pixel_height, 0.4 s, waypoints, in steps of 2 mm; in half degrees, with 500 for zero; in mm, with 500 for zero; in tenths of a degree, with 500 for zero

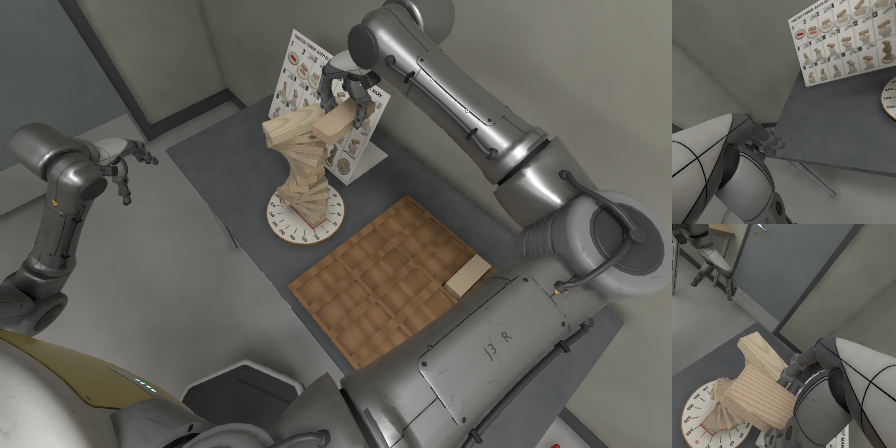R 17 452 518, 0 100 -1, -74 1 67, 45, tips 13 19 134, 25 81 135, 7 81 136, -11 46 60. L -459 638 505, 0 100 -1, -11 -1 -99, 104, tips 9 10 133, 25 -112 135, 6 -113 135, -11 -113 131. Base. Camera 1587, 0 86 52, 100 -1 0

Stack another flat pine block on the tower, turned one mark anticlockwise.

R299099570501502501484t500516497i499492499m499491498r500500500 L139178474500501500500 B500500500
